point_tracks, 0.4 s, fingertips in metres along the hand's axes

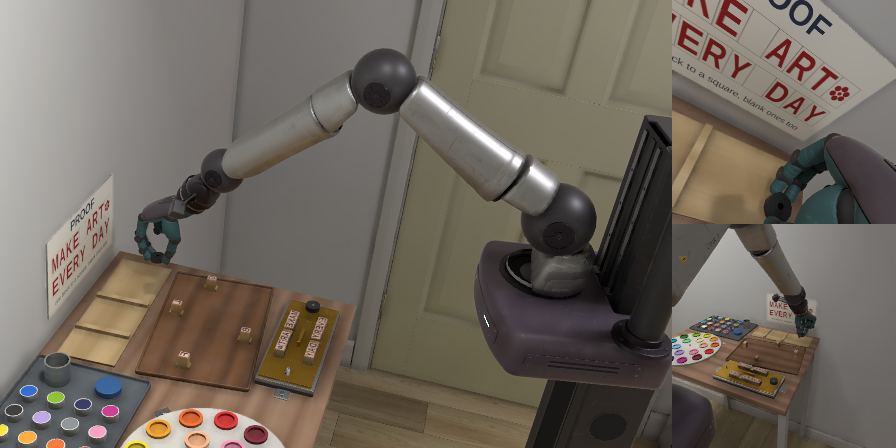R -330 57 1681, -13 85 51, -91 -30 27, 19, tips 15 31 124, 24 64 125, 6 65 125, -10 41 58, -21 40 52. Base. Camera 1005, 14 -85 -51
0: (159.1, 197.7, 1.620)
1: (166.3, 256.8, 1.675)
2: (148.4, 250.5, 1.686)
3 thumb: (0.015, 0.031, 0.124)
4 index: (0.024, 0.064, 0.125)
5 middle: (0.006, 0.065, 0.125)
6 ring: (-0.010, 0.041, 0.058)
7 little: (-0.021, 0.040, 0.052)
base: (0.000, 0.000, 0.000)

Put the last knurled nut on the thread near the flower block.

0: (185.7, 214.8, 1.575)
1: (188.2, 270.7, 1.641)
2: (175.7, 272.3, 1.631)
3 thumb: (0.016, 0.048, 0.118)
4 index: (0.023, 0.057, 0.123)
5 middle: (0.005, 0.055, 0.121)
6 ring: (-0.010, 0.042, 0.056)
7 little: (-0.021, 0.041, 0.051)
